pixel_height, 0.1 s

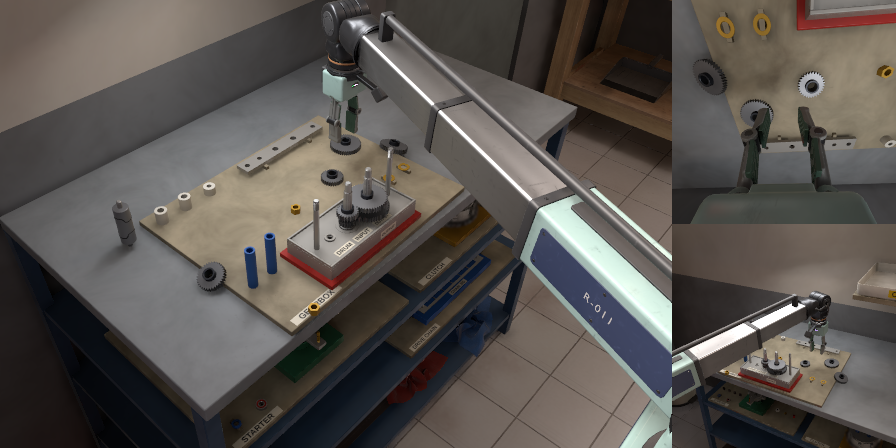R 23 724 1106, 0 100 0, -68 0 -74, 36. Base. Camera 826, 1 66 75, 100 -1 0

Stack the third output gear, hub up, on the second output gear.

R345125075500498500500 B500500500
